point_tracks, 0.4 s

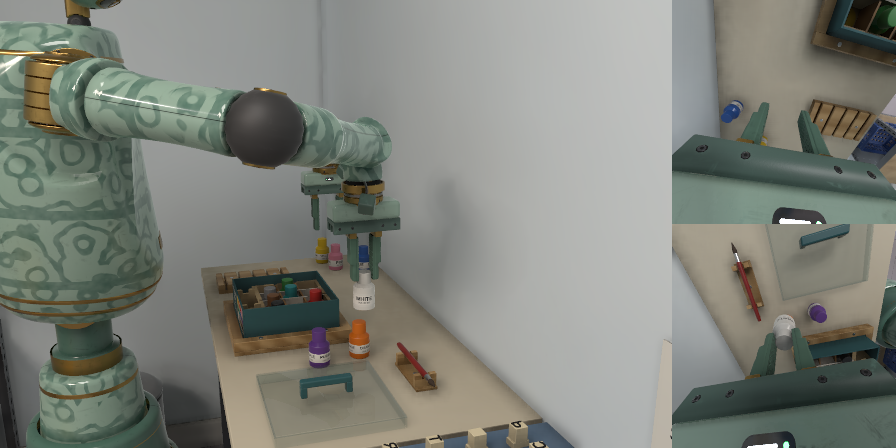R 47 80 1060, 2 97 24, -97 8 -24, 23. L -19 -1 1460, 2 97 24, -97 7 -24, 42. Base. Camera 1299, -2 -97 -24
0: (362.3, 200.1, 1.031)
1: (375.5, 269.8, 1.065)
2: (350.9, 272.4, 1.055)
10: (325.7, 170.5, 1.431)
11: (313.6, 223.6, 1.452)
12: (339.8, 221.6, 1.467)
base: (0.000, 0.000, 0.000)

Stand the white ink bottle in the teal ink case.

0: (316.8, 190.7, 1.119)
1: (328.7, 255.6, 1.152)
2: (308.2, 257.5, 1.143)
10: (330.5, 168.1, 1.538)
11: (319.2, 217.6, 1.560)
12: (343.5, 215.8, 1.574)
